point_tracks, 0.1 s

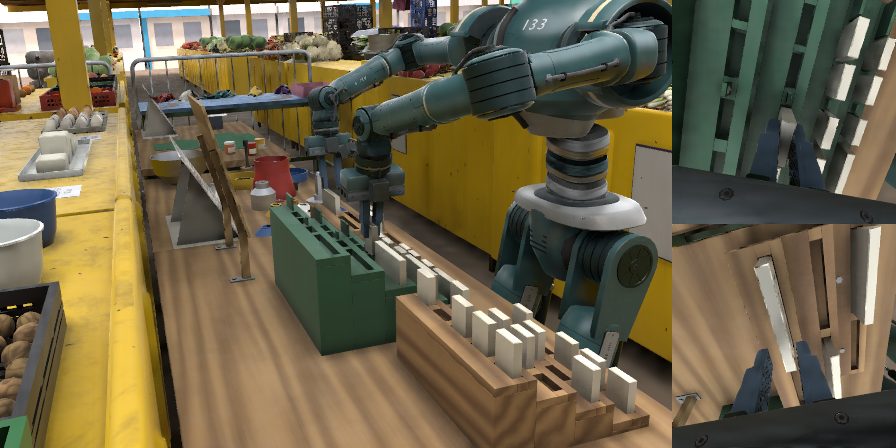R -11 -102 1628, 10 99 12, 95 -13 28, 25. L 66 11 1224, -1 90 44, 95 -13 28, 11. Base. Camera 516, -5 -96 -29
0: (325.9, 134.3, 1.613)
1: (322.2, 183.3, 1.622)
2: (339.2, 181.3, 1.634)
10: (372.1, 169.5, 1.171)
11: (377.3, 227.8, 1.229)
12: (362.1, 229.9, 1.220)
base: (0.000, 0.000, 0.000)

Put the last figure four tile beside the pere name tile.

10: (372.1, 171.6, 1.173)
11: (374.7, 230.1, 1.229)
12: (364.8, 231.5, 1.223)
